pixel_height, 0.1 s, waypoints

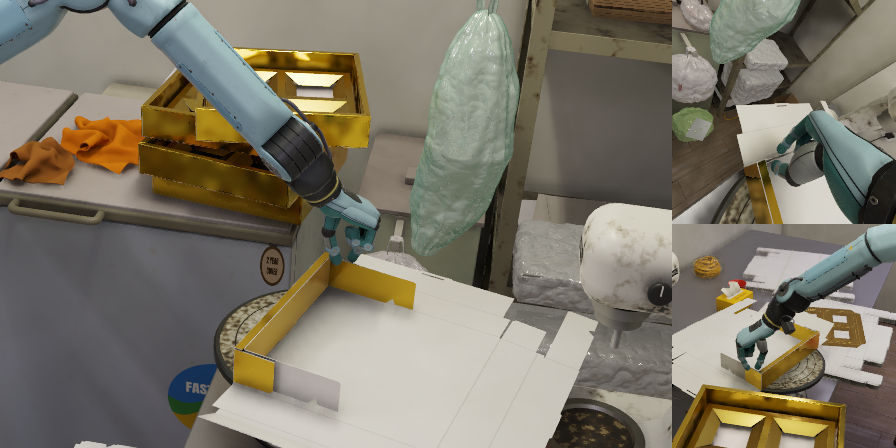R 86 926 1535, 0 100 0, 94 0 34, 6, tips 14 28 124, 16 54 125, 6 44 68, -10 41 61, -22 41 54. Camera 1136, 4 49 87, 100 -7 0

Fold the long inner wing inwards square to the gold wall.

R325206298500504500516t501490500i499516500m500500503r500499503l501498504
